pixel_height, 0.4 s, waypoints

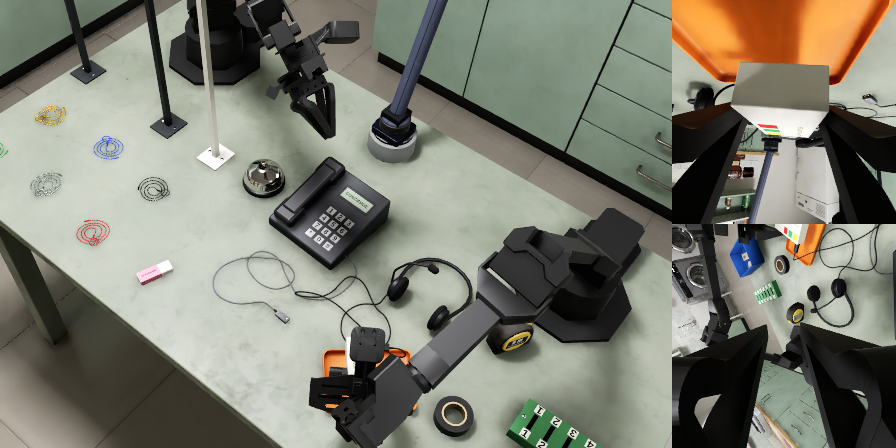R 39 797 795, 50 64 -59, -25 75 61, 23. L 106 1051 519, 8 67 74, -100 2 8, 46. Camera 1125, 5 79 61, 100 -6 0

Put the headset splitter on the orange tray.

R328129328500500500499 L359382048497499500495
